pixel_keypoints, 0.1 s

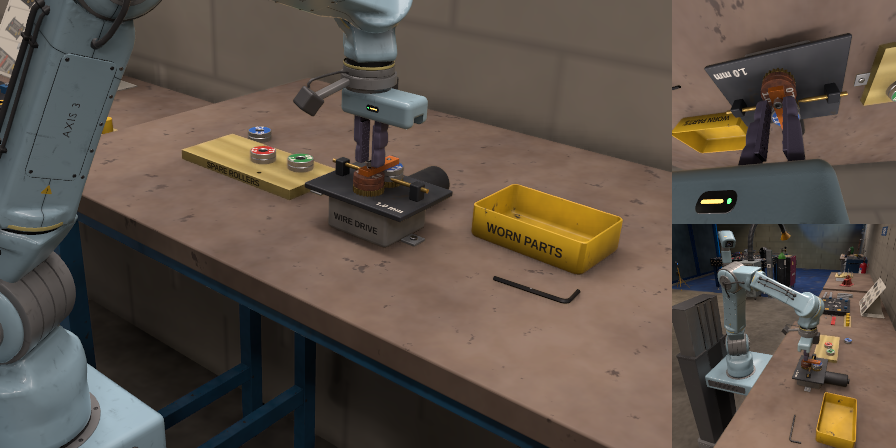R 38 -91 1055, -2 90 44, -76 -29 58, 15. Camera 478, 2 -90 -43

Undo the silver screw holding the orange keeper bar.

R533254502536399498524385506
